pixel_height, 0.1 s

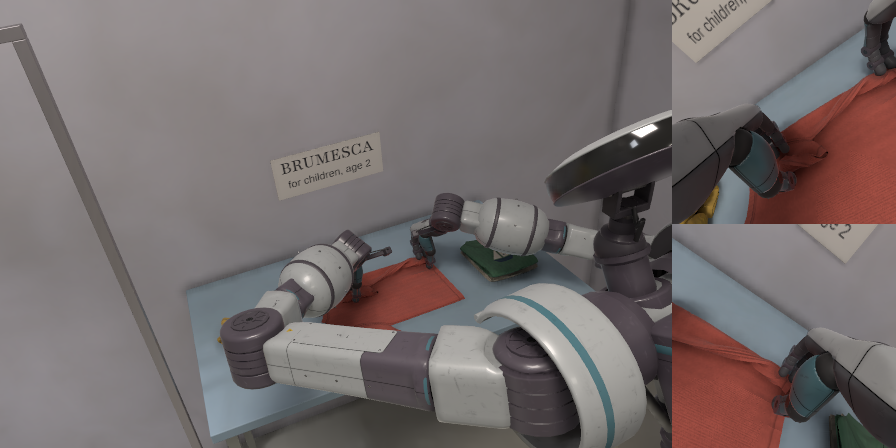R 141 997 1346, 0 100 0, -32 0 95, 35, tips 22 30 153, 30 86 155, 6 85 155. L -88 995 1223, 0 100 -1, 34 -1 -94, 35, tips 22 -30 153, 30 -85 155, 6 -86 155. Base. Camera 1030, -7 53 85, 99 13 0

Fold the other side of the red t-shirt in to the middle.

R425258033500500500501t500500500i500500500m500500500 L352291035500500500501t500500500i500500500m500499499 B500500500
